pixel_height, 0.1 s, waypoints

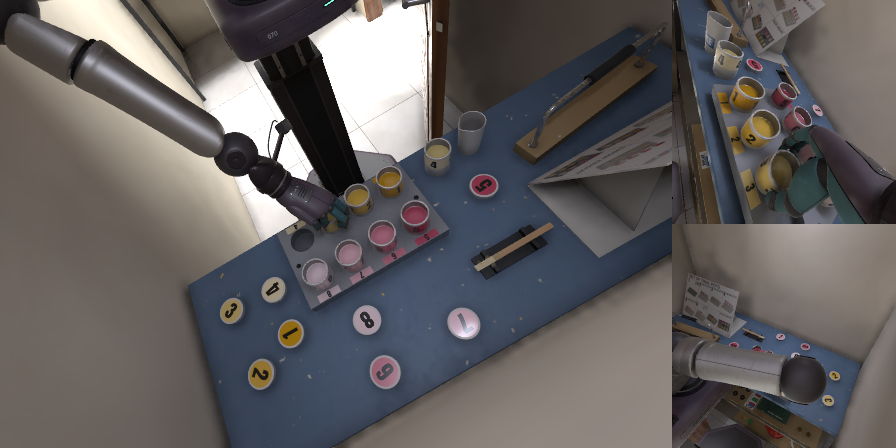R -179 626 316, 0 100 0, 91 0 -42, 55, tips 15 11 125, 24 81 126, 6 80 125, -10 42 56, -22 42 51. Base. Camera 697, -23 88 41, 97 25 0

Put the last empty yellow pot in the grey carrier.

R327215071500499500526t500487500i500513500m500513500r500498505l500498504 B500500500
